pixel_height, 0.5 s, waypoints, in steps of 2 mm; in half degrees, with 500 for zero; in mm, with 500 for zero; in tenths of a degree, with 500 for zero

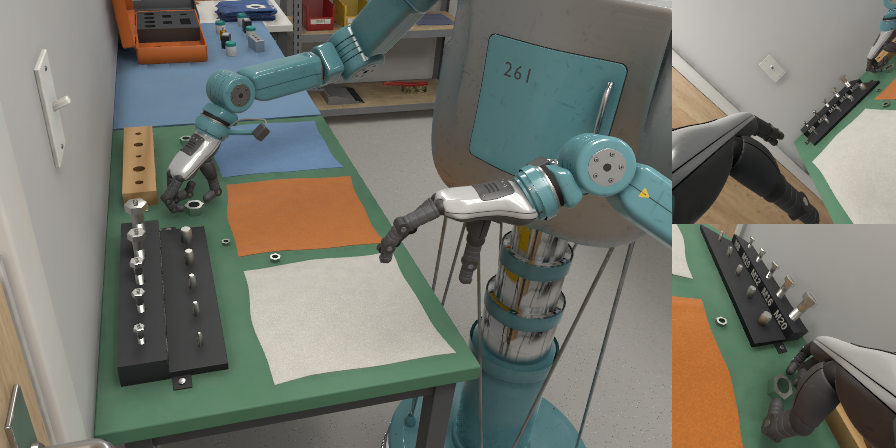R -237 602 999, 0 100 0, -71 -1 -70, 26, tips 17 19 107, 16 75 107, 6 44 74. L 128 447 632, -41 91 -6, 90 42 15, 96, tips 15 12 123, 21 -106 124, 4 -106 125. Base. Camera 1430, 2 53 85, 100 -4 0

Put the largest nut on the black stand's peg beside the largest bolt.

R194213407500500500501t500501499i500500500m500500500 L427261491
